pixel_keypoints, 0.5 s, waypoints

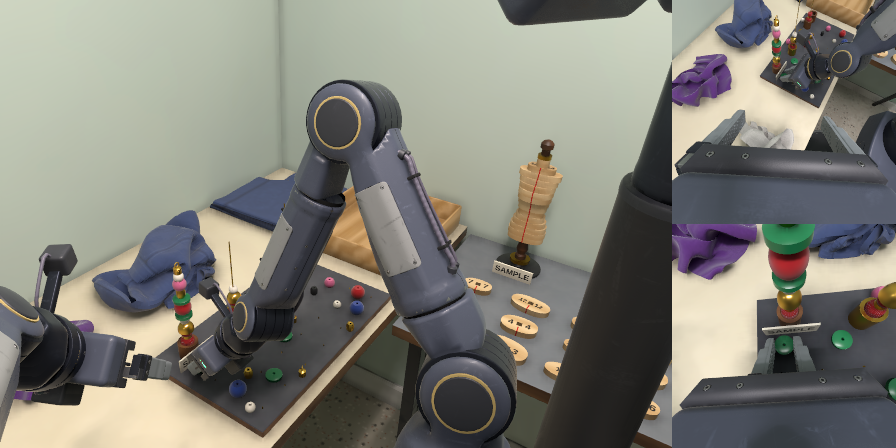R -228 236 918, -56 46 69, 56 -41 72, 26. L -258 162 619, 7 33 94, 99 9 -11, 110. Camera 1489, 3 -86 -51

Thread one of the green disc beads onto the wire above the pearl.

R400649493359697492377675490 L219692500331717500226697500
